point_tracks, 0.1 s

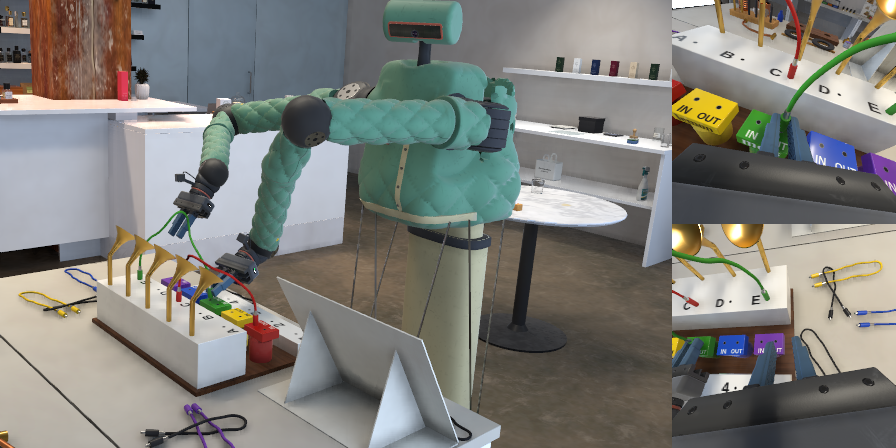R -453 24 2078, -45 84 -32, -79 -20 58, 23. L -323 173 1914, -57 56 -60, -80 -21 57, 12. Base. Camera 780, 6 -97 -25
0: (197.3, 196.9, 2.116)
1: (180.9, 233.2, 2.066)
2: (170.8, 230.0, 2.091)
10: (241.7, 262.0, 1.986)
11: (207.7, 287.5, 1.923)
12: (216.3, 290.6, 1.905)
base: (0.000, 0.000, 0.000)

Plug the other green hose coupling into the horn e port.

0: (197.3, 196.8, 2.116)
1: (180.9, 233.1, 2.066)
2: (170.8, 229.9, 2.091)
10: (241.9, 264.1, 1.987)
11: (209.4, 290.2, 1.921)
12: (214.7, 292.1, 1.909)
